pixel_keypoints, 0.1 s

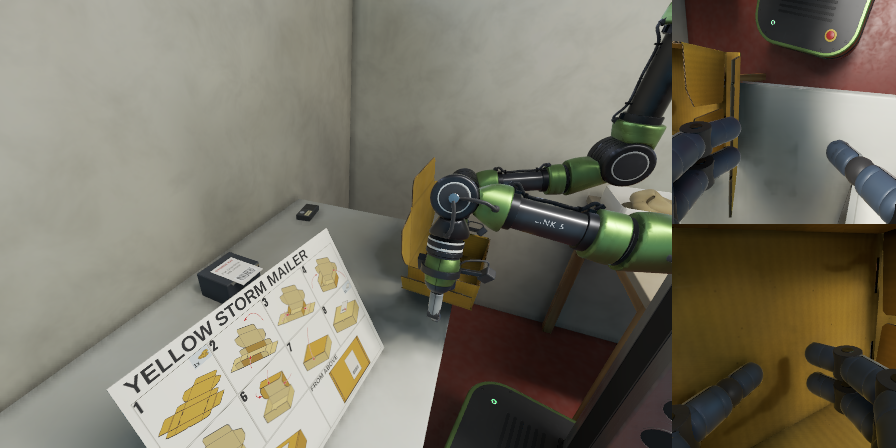R 330 115 942, -24 97 4, -42 -7 -90, 30, tips 0 -24 146, 12 23 147, -12 23 146. L 214 152 645, 22 66 72, -43 73 -53, 60, tips 0 39 146, 12 -38 146, -12 -38 147. Base. Camera 582, 0 -88 -48

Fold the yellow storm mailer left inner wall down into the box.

R619501504610559514608560493t500477503i500499500m500500500 L602586527595654528604608521i500500500m500500500
